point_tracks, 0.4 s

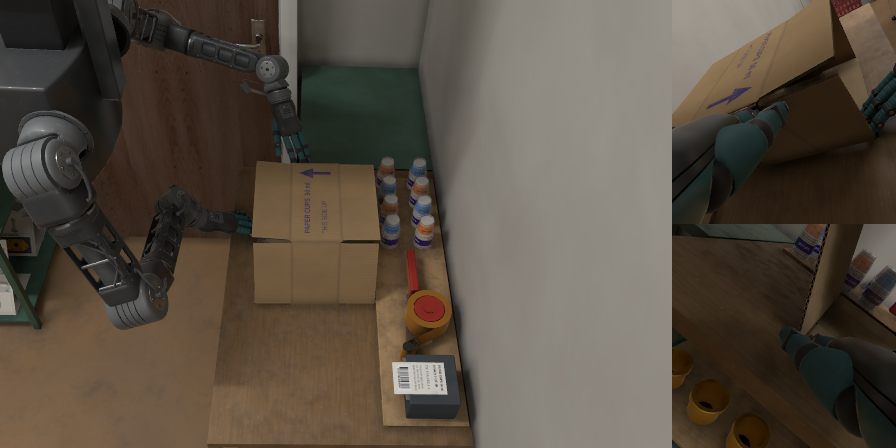R -295 41 1818, 2 60 80, 98 -18 12, 31, tips 55 104 75, 26 144 97, 4 154 101, -18 144 98. L -141 -200 1844, -4 72 70, -45 -63 63, 30, tips 56 -104 74, 27 -144 96, 4 -154 102, -17 -142 101. Base. Camera 1398, 5 -65 -76
0: (219.3, 210.8, 1.722)
1: (216.8, 239.7, 1.815)
2: (235.4, 236.3, 1.821)
3: (0.055, 0.104, 0.075)
4: (0.026, 0.144, 0.097)
5: (0.004, 0.154, 0.101)
6: (-0.018, 0.144, 0.098)
10: (282.9, 113.7, 1.760)
11: (280.0, 144.9, 1.860)
12: (287.4, 155.2, 1.828)
13: (0.056, -0.104, 0.074)
14: (0.027, -0.144, 0.096)
15: (0.004, -0.154, 0.102)
16: (-0.017, -0.142, 0.101)
base: (0.000, 0.000, 0.000)

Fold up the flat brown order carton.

0: (220.0, 213.0, 1.726)
1: (218.1, 241.3, 1.819)
2: (231.2, 239.2, 1.824)
3: (0.055, 0.104, 0.074)
5: (0.007, 0.142, 0.113)
6: (-0.021, 0.142, 0.100)
10: (282.3, 135.7, 1.689)
11: (279.3, 167.0, 1.788)
12: (287.3, 178.4, 1.756)
14: (0.028, -0.147, 0.092)
15: (0.005, -0.153, 0.102)
16: (-0.018, -0.145, 0.097)
